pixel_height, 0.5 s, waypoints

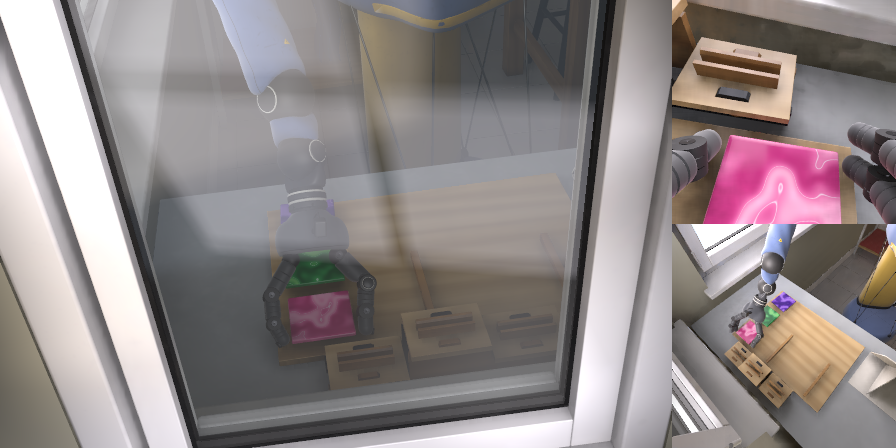R -98 915 933, 7 70 -71, -98 -9 -18, 105, tips 0 -65 177, 15 63 178, -15 63 179. Base. Camera 957, -5 61 79, 100 9 0

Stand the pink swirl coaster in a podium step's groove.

R322326043500500500475t500514501i500500500m500488501 B500500500
